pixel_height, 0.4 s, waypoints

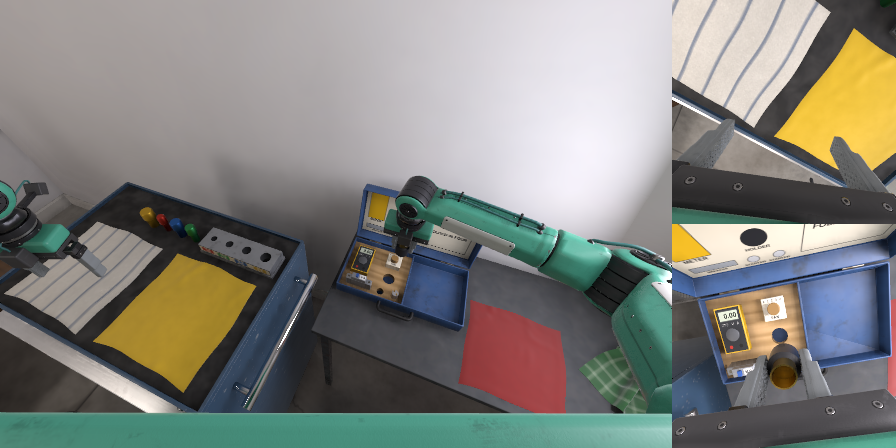R 183 633 462, 6 99 11, 93 -1 -37, 34. L -542 507 309, 0 100 0, 100 0 0, 110. Base. Head 0 49. Camera 829, 0 76 65, 100 0 0

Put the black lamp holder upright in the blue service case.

R391266091501500501466 L069269322500500500500 B500500500 E501500
